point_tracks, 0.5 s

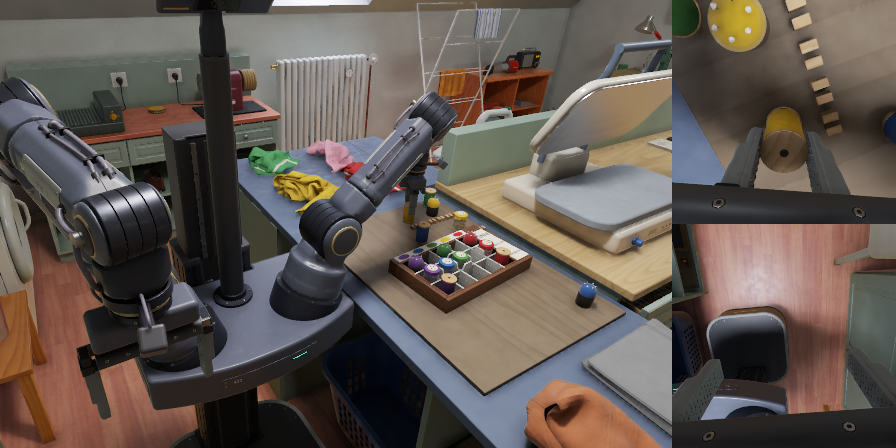R -215 193 574, -4 87 50, -84 24 -49, 110. L 231 -52 1495, -4 87 49, 12 49 -86, 37. Base. Camera 1598, 4 -87 -50
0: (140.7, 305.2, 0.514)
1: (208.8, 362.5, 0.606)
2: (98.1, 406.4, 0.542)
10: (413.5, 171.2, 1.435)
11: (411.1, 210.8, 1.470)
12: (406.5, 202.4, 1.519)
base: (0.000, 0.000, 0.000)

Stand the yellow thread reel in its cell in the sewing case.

0: (140.9, 305.0, 0.514)
1: (209.0, 362.3, 0.606)
2: (98.4, 406.2, 0.542)
10: (419.8, 156.5, 1.395)
11: (416.9, 197.1, 1.433)
12: (412.5, 189.7, 1.476)
